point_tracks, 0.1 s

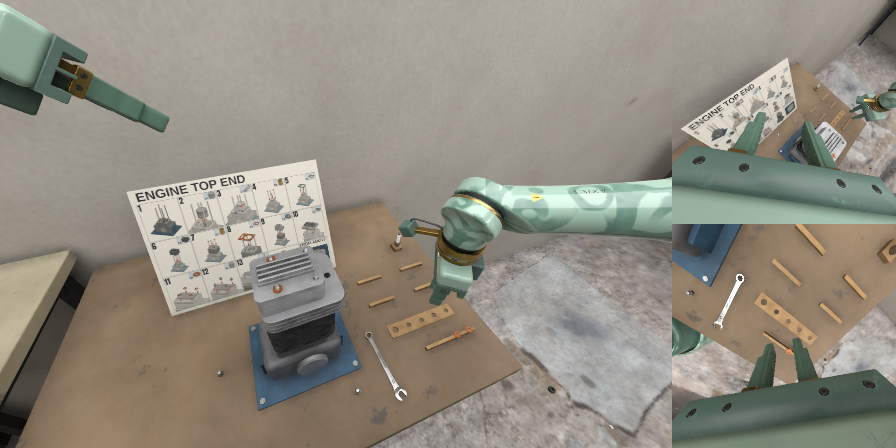R 198 133 493, 0 73 68, 31 -65 70, 25. L -233 -131 300, 39 15 91, 83 37 -42, 51. Base. Head 0 41. Camera 566, 0 -75 -66
0: (455.3, 250.5, 0.411)
1: (435.0, 300.5, 0.477)
2: (435.7, 281.5, 0.509)
10: (-32.6, 27.8, 0.191)
11: (155.8, 119.3, 0.285)
12: (126.3, 108.2, 0.315)
base: (0.000, 0.000, 0.000)
head: (0.001, 0.722)

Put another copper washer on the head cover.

0: (468.2, 270.0, 0.432)
1: (443.1, 313.8, 0.500)
2: (450.7, 297.8, 0.526)
10: (-32.4, 28.1, 0.191)
11: (155.8, 119.5, 0.285)
12: (126.3, 108.4, 0.315)
